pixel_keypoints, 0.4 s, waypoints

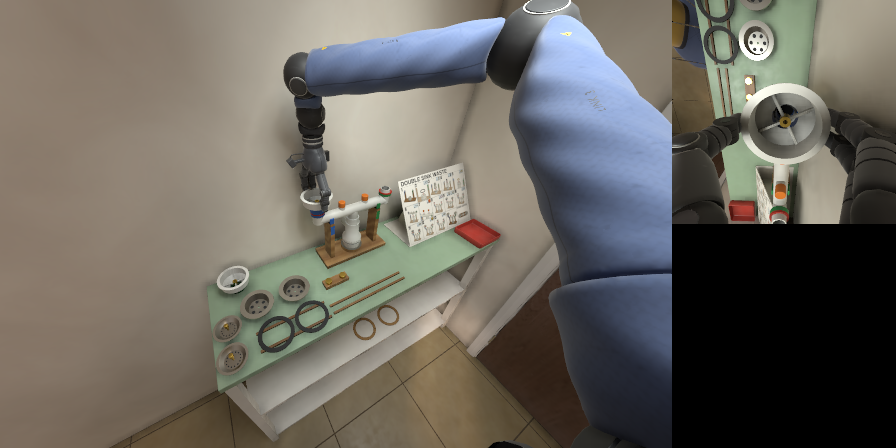R -66 -91 766, 1 78 62, -46 -55 70, 96, tips 0 -61 176, 15 57 178, -15 58 178. Base. Head -8 38. Camera 719, 0 -78 -62

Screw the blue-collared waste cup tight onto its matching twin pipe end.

R479409498491470502471448497t500496500i500504500m500504500 B500500500 E501500
